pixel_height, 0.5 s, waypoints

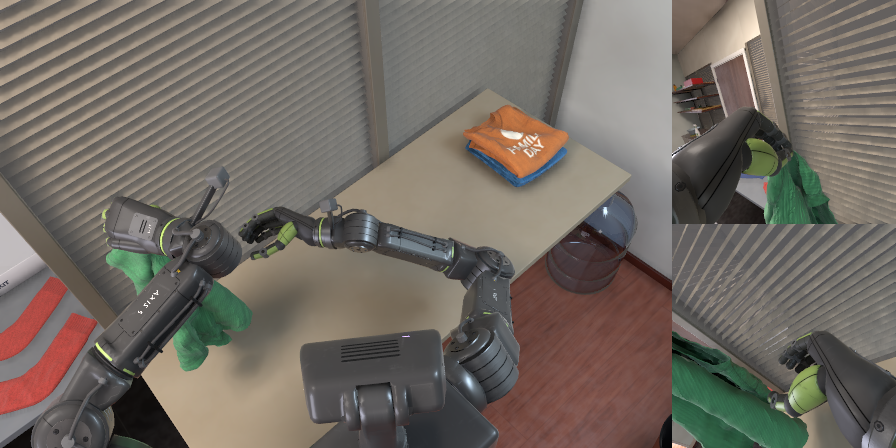R -283 979 711, -88 20 -43, -43 0 90, 43, tips 15 18 124, 21 76 126, 4 75 125, -13 76 122, -27 78 109. L -421 749 620, -45 67 59, 82 57 -2, 0, tips 17 -47 122, 18 -59 126, 4 -52 124, -13 -50 122, -28 -52 109. Base. Camera 1290, -9 79 60, 99 12 0

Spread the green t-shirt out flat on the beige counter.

R241245305500500501499t500500500i500500500m500500500r500500500l500501500 L131213542t501479489i501519493m501505497r500499500l500500500 B500500500
